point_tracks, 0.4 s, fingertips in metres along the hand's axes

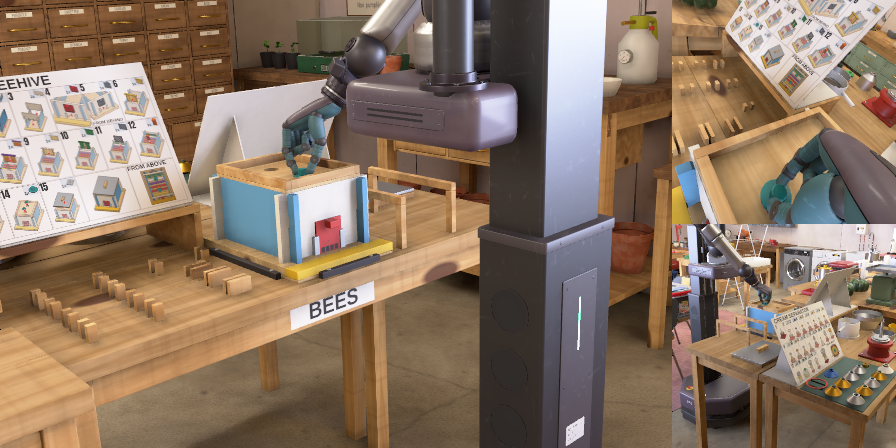R -62 -106 1559, -2 100 1, -97 -2 25, 5, tips 16 32 124, 16 60 125, 7 45 62, -10 43 56, -22 42 51. Base. Camera 501, -5 -96 -28
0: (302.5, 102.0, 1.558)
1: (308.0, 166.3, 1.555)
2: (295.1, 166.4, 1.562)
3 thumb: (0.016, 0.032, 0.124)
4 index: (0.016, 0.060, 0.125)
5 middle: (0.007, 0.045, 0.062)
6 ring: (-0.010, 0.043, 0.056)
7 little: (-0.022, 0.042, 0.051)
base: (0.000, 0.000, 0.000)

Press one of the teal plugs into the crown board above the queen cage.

0: (298.5, 105.5, 1.532)
1: (306.9, 170.1, 1.557)
2: (296.7, 170.1, 1.562)
3 thumb: (0.016, 0.045, 0.120)
4 index: (0.018, 0.048, 0.121)
6 ring: (-0.010, 0.044, 0.055)
7 little: (-0.021, 0.041, 0.052)
